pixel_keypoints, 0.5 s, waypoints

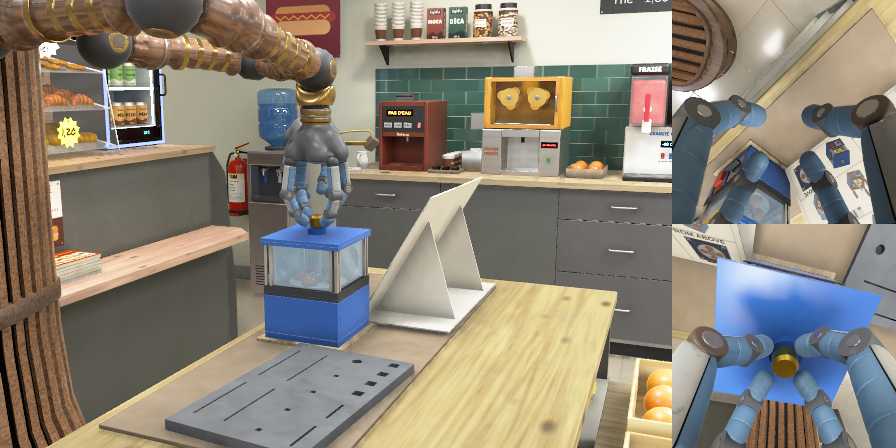R -37 -16 1451, 1 98 18, -84 10 -54, 37, tips 0 -28 179, 28 0 179, 0 28 179, -29 0 179. L -53 -82 1754, 1 98 18, 41 -16 90, 56, tips 0 38 179, 38 0 179, 0 -38 179, -38 0 179. Base. Camera 493, -1 -98 -18

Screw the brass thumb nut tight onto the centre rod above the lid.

R480395500488483503473489497t500500500i500500500m500500500r500500500 L476372500485444502469450498t500500500i500500500m500500500r500500500 B500500500
